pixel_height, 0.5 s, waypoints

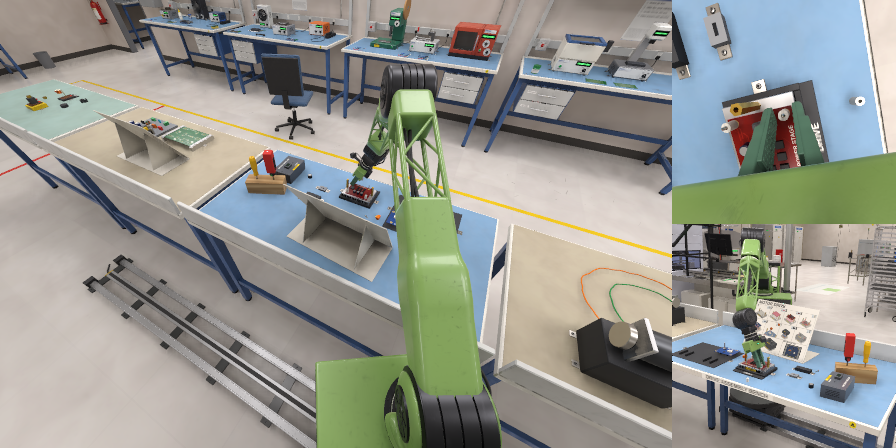R 87 815 1032, -37 91 20, 47 0 88, 22. Base. Camera 852, 0 74 68, 100 0 0

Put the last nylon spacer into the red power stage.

R354171095500510500500 B500500500
